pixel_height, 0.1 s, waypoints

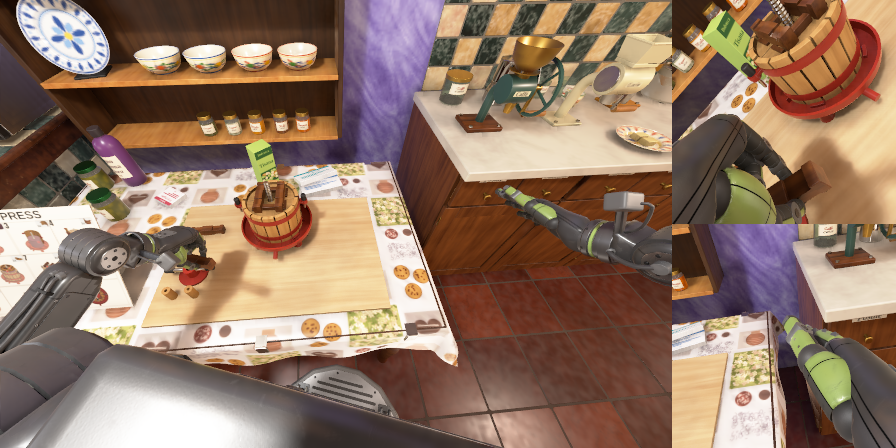R 331 389 299, -63 74 22, 32 -1 95, 28, tips 55 104 74, 26 141 100, 5 154 102, -18 145 97, -40 123 85. L -345 517 301, 1 100 0, -22 0 -98, 8, tips 15 -30 124, 15 -61 125, 7 -45 64, -10 -41 57, -22 -41 51. Base. Camera 674, 0 78 63, 100 0 0

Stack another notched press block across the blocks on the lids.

R494228286500500500500i500503496m500500500r500499501l500500500 L214241173500512500492t502484495i503516494m500500499r500499499l500500500 B500499500
